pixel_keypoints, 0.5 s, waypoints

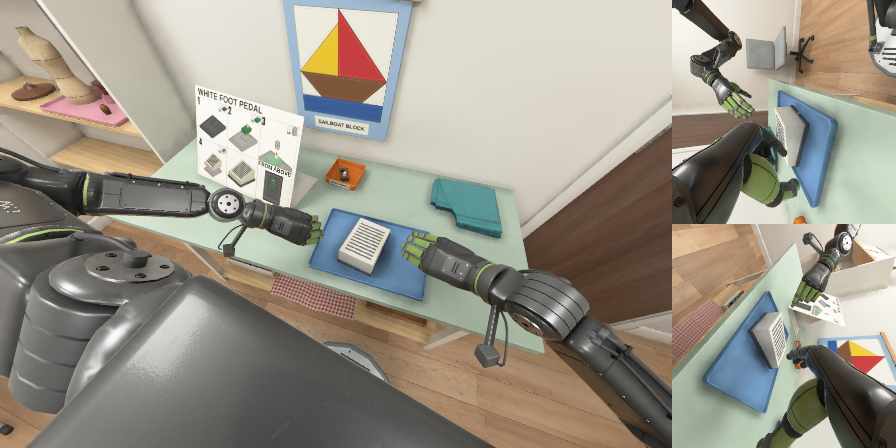R 221 87 506, 26 4 96, -89 -38 26, 96, tips 16 -19 119, 21 113 120, 4 114 121, -13 114 118, -28 110 98. L -64 16 601, 42 -5 91, -81 -47 35, 22, tips 16 -21 124, 15 -72 126, 7 -43 74, -10 -40 66, -21 -39 60. Base. Head 28 54. Camera 590, 0 -59 -81

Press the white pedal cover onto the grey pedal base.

done
